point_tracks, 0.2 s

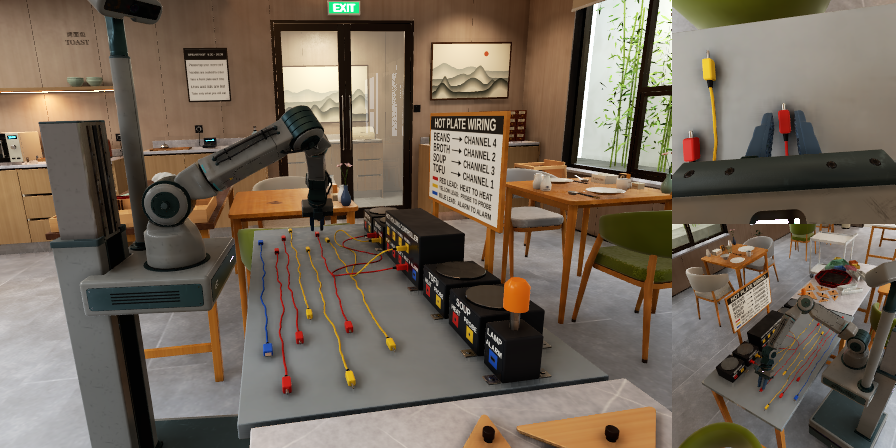R -71 11 1623, -4 73 68, 99 -6 12, 24. Base. Camera 441, -3 -97 -24
0: (316.3, 201.6, 1.542)
1: (310.2, 226.3, 1.621)
2: (321.8, 225.6, 1.626)
base: (0.000, 0.000, 0.000)

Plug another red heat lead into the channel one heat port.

0: (316.4, 205.9, 1.545)
1: (310.4, 230.3, 1.625)
2: (321.9, 229.6, 1.630)
